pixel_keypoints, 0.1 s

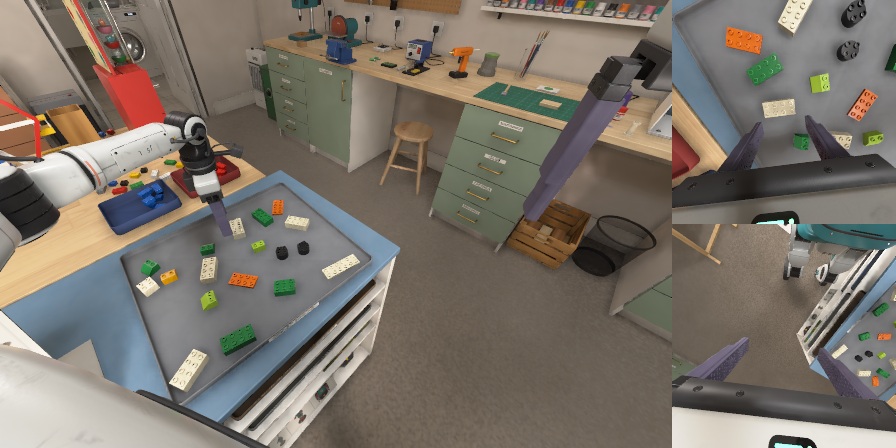R 269 -3 256, 0 71 71, -94 -24 24, 128. L -302 -8 722, 0 71 70, 44 63 -64, 77. Base. Head 20 45. Camera 1368, 0 -71 -71

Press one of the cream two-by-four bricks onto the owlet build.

R888295500867523500692468500 L383438523400508522394475520 B500500500 E499500
